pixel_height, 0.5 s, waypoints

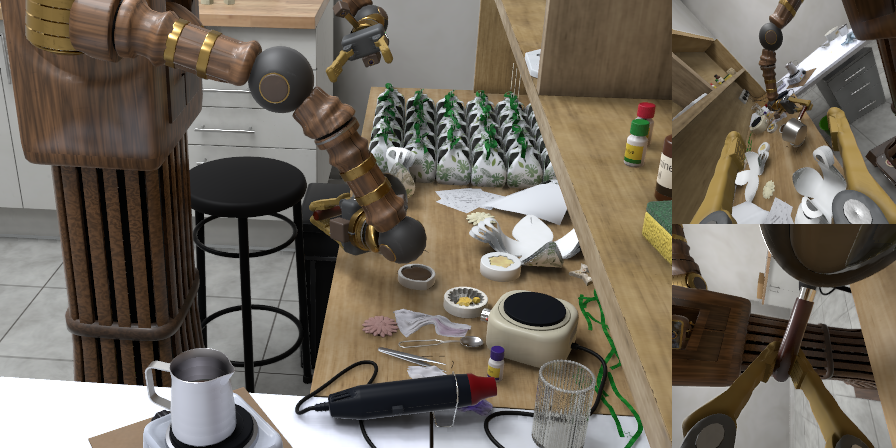R -22 621 1319, -61 16 78, 5 99 -16, 6. L 48 445 1613, -14 16 -98, -90 38 19, 100. Camera 704, 0 44 90, 100 -1 0

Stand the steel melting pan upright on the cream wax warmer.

R318211082488500492494 L358063259500500500500
